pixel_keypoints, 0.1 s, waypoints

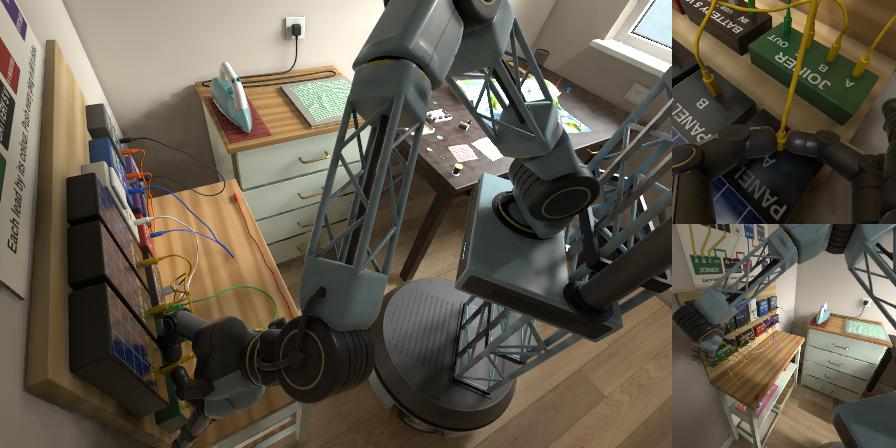R -240 209 483, -83 26 50, 32 95 2, 5, tips 0 -18 157, 30 101 174, 0 11 159, -30 108 170. Base. Camera 1519, 10 -66 -75

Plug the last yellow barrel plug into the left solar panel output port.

R391704501333695500340725501t500496500i500501500m500504500r500501500 B500500500
